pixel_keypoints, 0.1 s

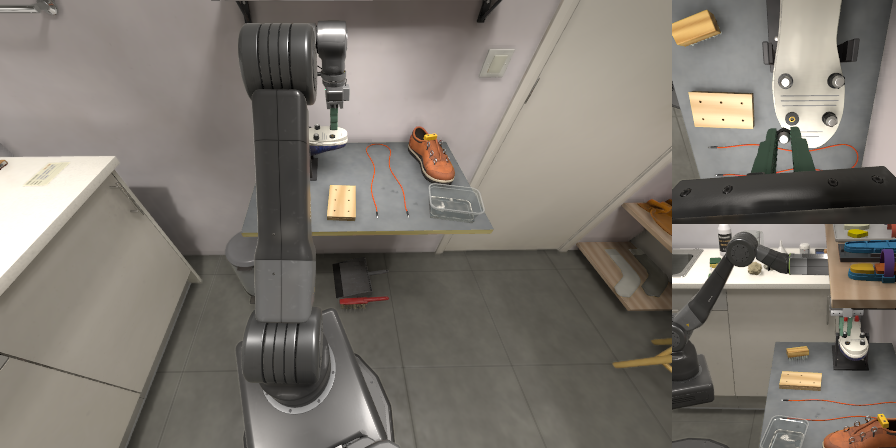R -6 -316 815, 0 66 75, -8 -75 66, 15. Camera 608, 0 -66 -75

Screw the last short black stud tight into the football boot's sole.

R496288507496350513496345501
